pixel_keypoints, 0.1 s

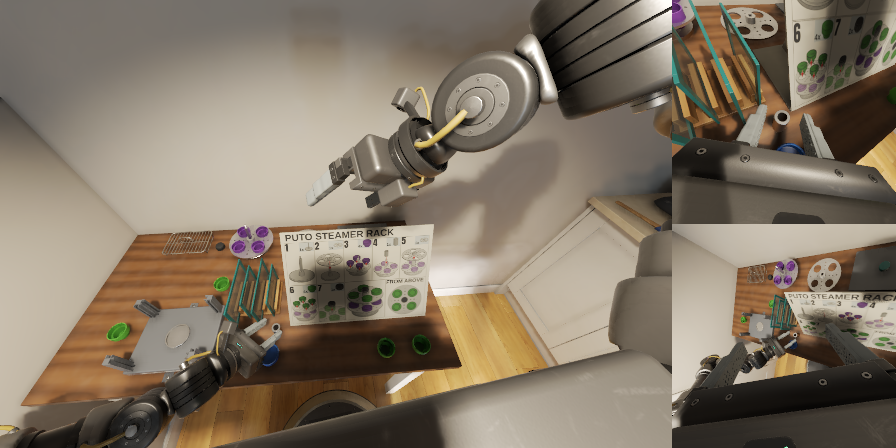R 16 -40 358, -56 31 77, 80 -2 60, 110. L -183 290 617, 45 -11 89, 83 41 -37, 47. Base. Camera 1536, 0 -68 -73

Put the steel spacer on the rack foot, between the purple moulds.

R568401501 L402693535446664529429644528 B500500500
